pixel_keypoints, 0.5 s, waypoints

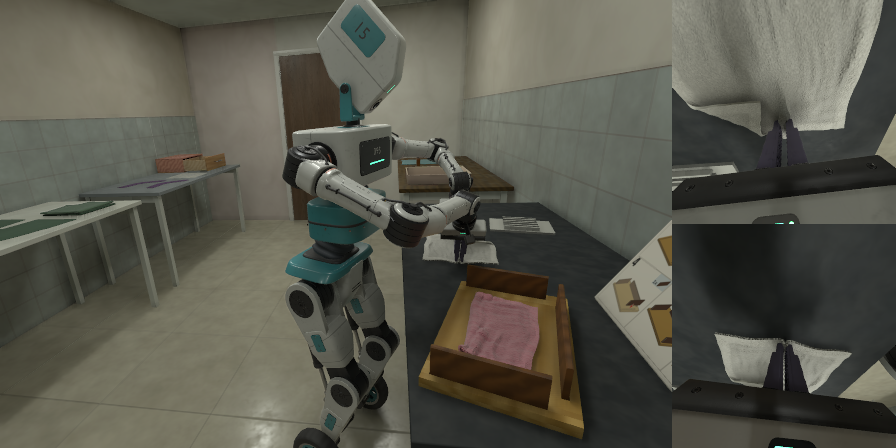R 415 111 1176, 18 66 73, -96 -3 26, 4. L 473 43 1384, 16 75 65, -96 -3 26, 9. Base. Camera 1321, -5 -95 -30

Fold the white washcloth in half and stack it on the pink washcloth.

R624507496623541497618541495 L619473496616508496620508498 B500500500
